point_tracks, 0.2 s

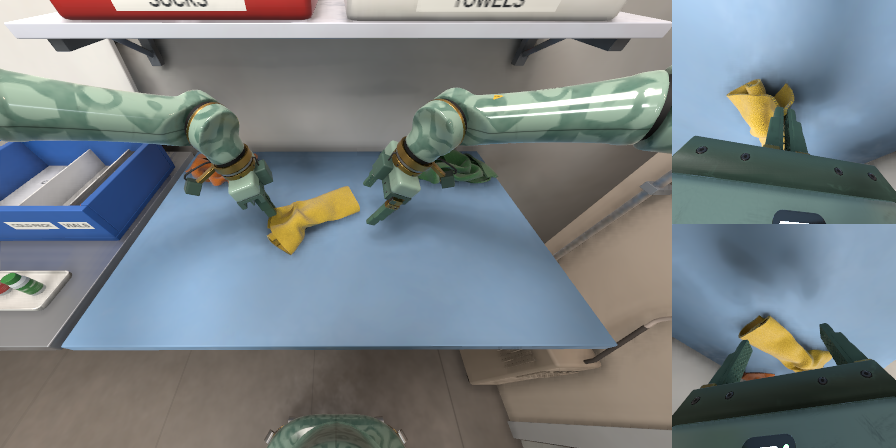R 78 -53 499, -41 47 78, 0 86 -51, 95. L -149 -33 506, 23 57 79, -27 -74 61, 4. Base. Head 0 50. Camera 1229, 0 -64 -77
0: (405.3, 162.4, 0.405)
1: (368.1, 179.5, 0.529)
2: (372.3, 221.1, 0.470)
10: (238.8, 168.0, 0.411)
11: (268.6, 204.7, 0.514)
12: (269.6, 212.1, 0.499)
base: (0.000, 0.000, 0.000)
head: (-0.001, 0.873)

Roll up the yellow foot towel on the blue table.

0: (405.2, 162.5, 0.405)
1: (368.1, 179.5, 0.529)
2: (372.2, 221.2, 0.470)
10: (234.5, 156.9, 0.373)
11: (269.7, 197.8, 0.476)
12: (270.2, 204.6, 0.464)
